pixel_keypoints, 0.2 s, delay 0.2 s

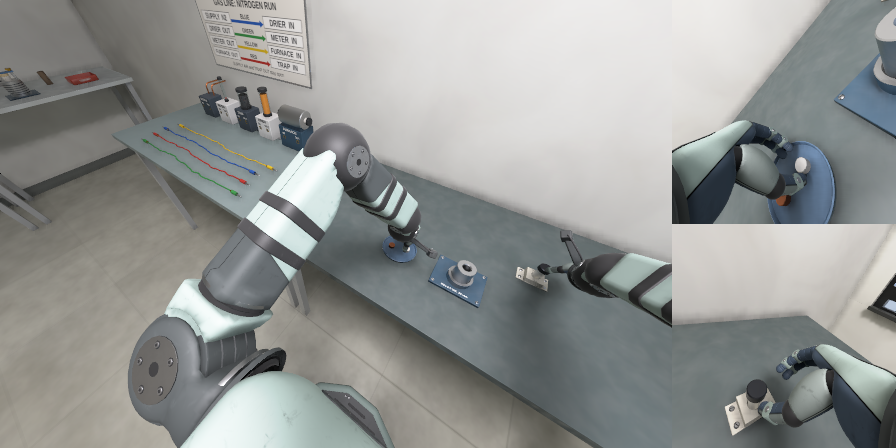R 580 120 578, 2 18 98, 100 4 -3, 42, tips 13 12 104, 20 66 105, 6 66 105, -8 34 55. L 228 65 712, 4 66 75, -53 65 -55, 30, tips 13 -18 104, 20 -60 105, 5 -60 105, -9 -34 55. Camera 610, 0 -66 -75

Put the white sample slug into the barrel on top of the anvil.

R778570500708567500735569500t500500500i500500500m500500500r500500500 L578498522567540524572528515t500495500i500507500m500505500r500500500
